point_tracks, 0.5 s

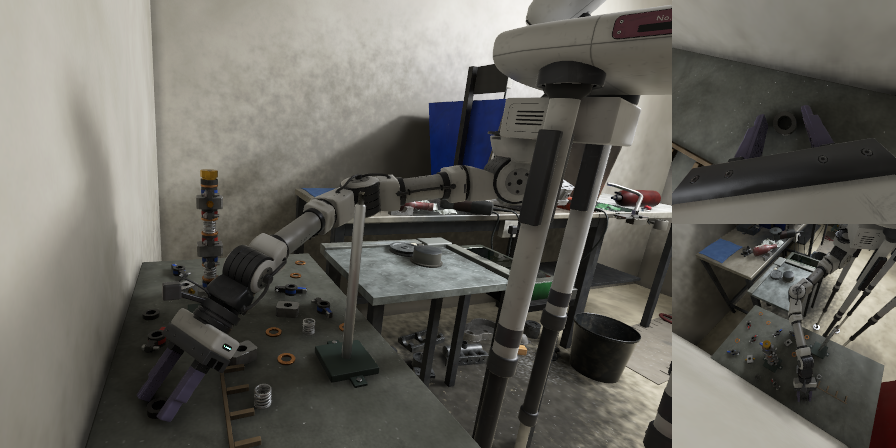R -252 250 521, -48 79 -38, -78 -20 59, 49. Base. Camera 1167, 8 -97 -25
0: (209.1, 324.1, 0.566)
1: (169.7, 411.9, 0.501)
2: (145.5, 388.5, 0.541)
base: (0.000, 0.000, 0.000)

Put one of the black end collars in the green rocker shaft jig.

0: (209.1, 323.9, 0.566)
1: (162.2, 404.4, 0.513)
2: (152.2, 394.7, 0.529)
